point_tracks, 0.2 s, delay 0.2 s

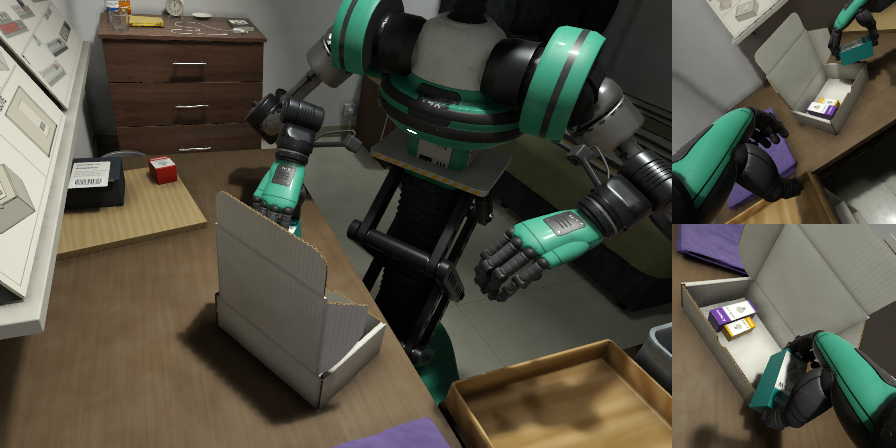R -92 24 849, -10 82 56, -26 52 -81, 81, tips 15 0 124, 21 97 126, 4 96 125, -12 96 121, -27 93 108. L 242 80 666, -28 77 58, 93 6 36, 57, tips 15 -11 124, 22 -84 126, 4 -83 126, -12 -83 121, -28 -85 109. Base. Camera 1402, 11 -82 -56
0: (287.3, 178.9, 0.782)
1: (293.9, 221.8, 0.890)
2: (274.6, 252.2, 0.808)
3: (0.015, 0.000, 0.124)
4: (0.021, 0.097, 0.126)
5: (0.004, 0.096, 0.125)
6: (-0.012, 0.096, 0.121)
7: (-0.027, 0.093, 0.108)
10: (549.3, 213.8, 0.596)
11: (524.9, 279.6, 0.680)
12: (481.8, 278.6, 0.651)
13: (0.015, -0.011, 0.124)
14: (0.022, -0.084, 0.126)
15: (0.004, -0.083, 0.126)
16: (-0.012, -0.083, 0.121)
17: (-0.028, -0.085, 0.109)
base: (0.000, 0.000, 0.000)

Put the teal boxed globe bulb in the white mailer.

0: (308.6, 212.7, 0.725)
1: (312.5, 258.5, 0.825)
2: (280.6, 281.6, 0.762)
3: (0.015, 0.012, 0.125)
4: (0.021, 0.094, 0.126)
5: (0.004, 0.093, 0.126)
6: (-0.012, 0.092, 0.122)
7: (-0.027, 0.095, 0.108)
10: (549.6, 214.0, 0.596)
11: (524.9, 279.7, 0.679)
12: (482.0, 278.7, 0.651)
15: (0.004, -0.083, 0.125)
